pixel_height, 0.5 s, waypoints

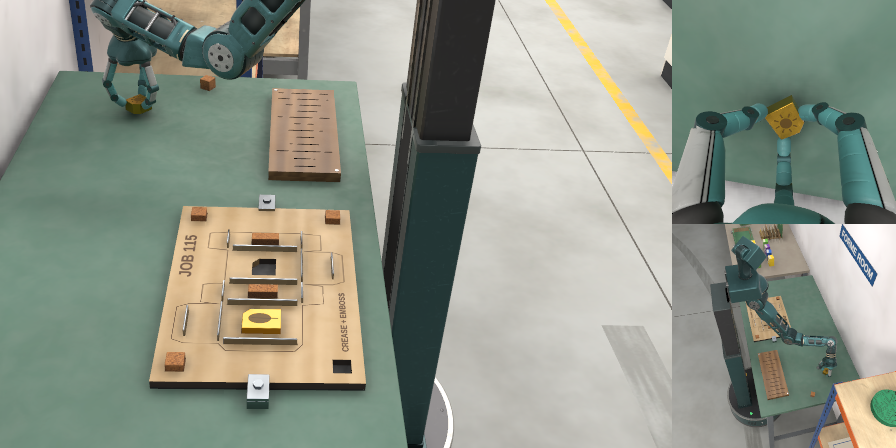R -376 816 1537, 0 100 0, -15 0 -99, 43, tips 0 -31 152, 24 14 152, -26 15 152. Base. Camera 853, 4 59 81, 100 -6 0

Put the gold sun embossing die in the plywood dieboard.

R128086076497510515485t500516494i481489491m520488491 B500500500
